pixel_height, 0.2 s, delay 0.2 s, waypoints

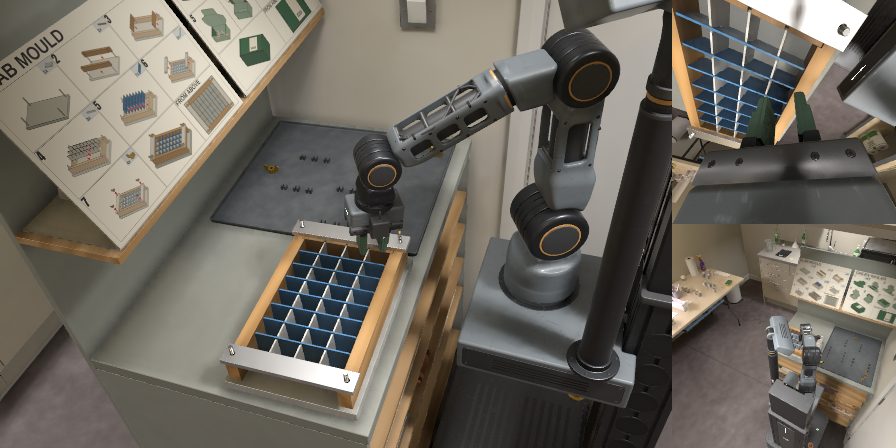R -19 812 845, -11 99 4, 97 10 21, 26. Base. Camera 968, -7 67 74, 99 10 0

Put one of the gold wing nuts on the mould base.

R392213113493562491500
